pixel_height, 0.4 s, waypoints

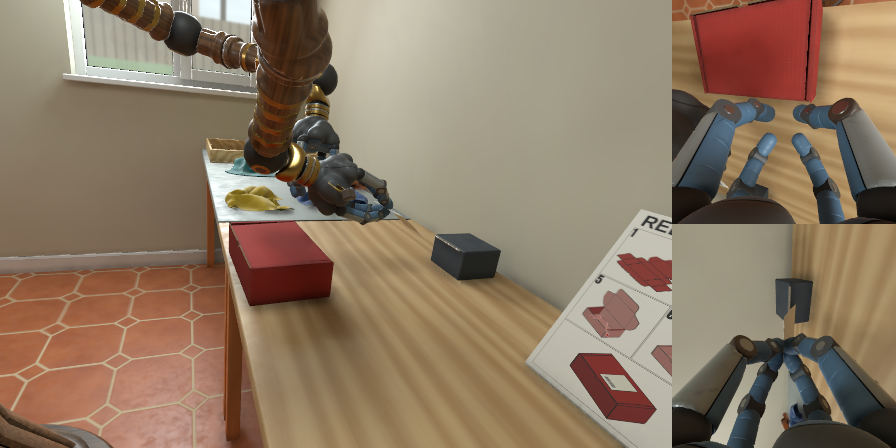R 125 215 805, 87 37 33, -50 66 57, 2, tips 0 -11 178, 11 0 178, 0 11 179, -10 -1 179. L -47 222 901, -2 93 -38, -92 13 37, 39, tips 0 30 179, 29 0 178, 0 -29 178, -29 0 178. Base. Camera 380, 3 31 95, 99 -10 0

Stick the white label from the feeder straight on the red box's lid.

R330204165498498503498t500511494i486500492m498483490r521499487 L306194151500500500501t500500500i500500500m500499501r500500500 B500500500
